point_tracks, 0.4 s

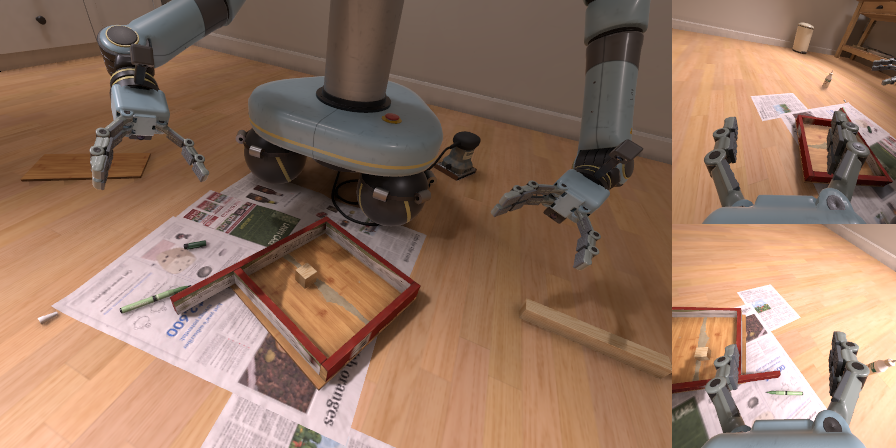R -251 -61 437, 35 90 -26, -76 12 -64, 104. L 291 16 451, -76 50 -42, -65 -65 40, 104. Camera 526, 11 -76 -64
0: (139.9, 110.3, 0.469)
1: (201.9, 178.1, 0.477)
2: (101.4, 180.5, 0.398)
10: (573.0, 195.5, 0.501)
11: (499.6, 207.2, 0.476)
12: (577.5, 264.1, 0.427)

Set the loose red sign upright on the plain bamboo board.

0: (144.7, 130.3, 0.487)
1: (204.1, 195.3, 0.494)
2: (108.2, 200.3, 0.415)
10: (561.7, 211.6, 0.519)
11: (490.6, 223.4, 0.494)
12: (564.6, 279.9, 0.444)
